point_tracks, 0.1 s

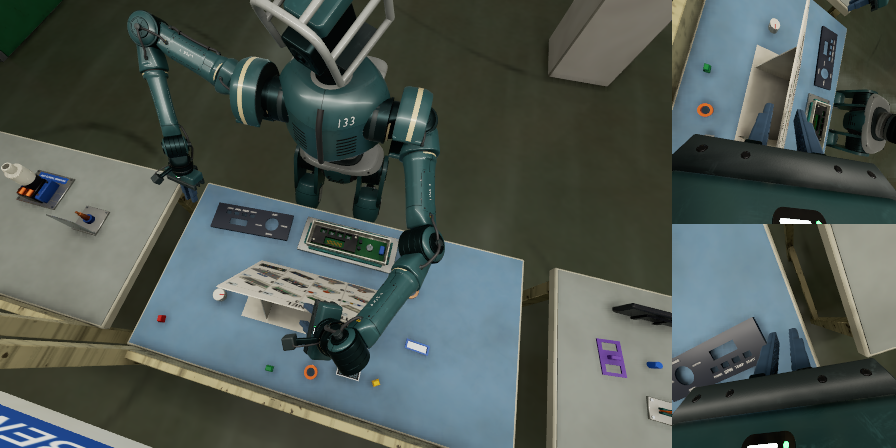R -501 -93 1085, -12 66 74, -90 -38 19, 16. L -69 216 740, -43 -4 90, 23 -97 7, 30. Base. Camera 1873, -2 -39 -92
0: (181.9, 168.8, 0.995)
1: (194.5, 197.9, 1.081)
2: (186.1, 194.1, 1.088)
10: (326.8, 332.4, 0.632)
11: (308.4, 303.8, 0.741)
12: (303.5, 324.9, 0.738)
base: (0.000, 0.000, 0.000)

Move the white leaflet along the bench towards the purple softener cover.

0: (181.9, 168.9, 0.995)
1: (194.5, 198.0, 1.081)
2: (186.1, 194.2, 1.088)
10: (320.8, 333.8, 0.655)
11: (305.2, 301.0, 0.762)
12: (300.9, 320.0, 0.765)
